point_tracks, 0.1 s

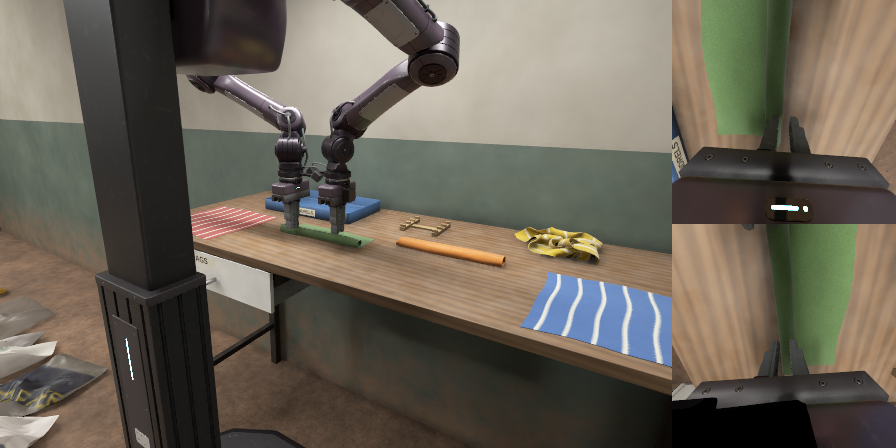R 4 11 1048, 0 96 28, 55 -24 80, 15. L -124 -1 1119, 0 96 28, -55 24 -80, 15. Base. Camera 1202, 0 -96 -28
0: (336.6, 182.6, 1.014)
1: (332.9, 228.8, 1.034)
2: (340.1, 225.6, 1.062)
10: (290.0, 180.9, 1.085)
11: (287.3, 224.2, 1.105)
12: (295.2, 221.3, 1.133)
base: (0.000, 0.000, 0.000)

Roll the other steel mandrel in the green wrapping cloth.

0: (333.9, 185.2, 1.005)
1: (330.3, 231.8, 1.025)
2: (337.6, 228.4, 1.053)
10: (289.9, 181.5, 1.085)
11: (287.2, 224.7, 1.105)
12: (295.0, 221.8, 1.133)
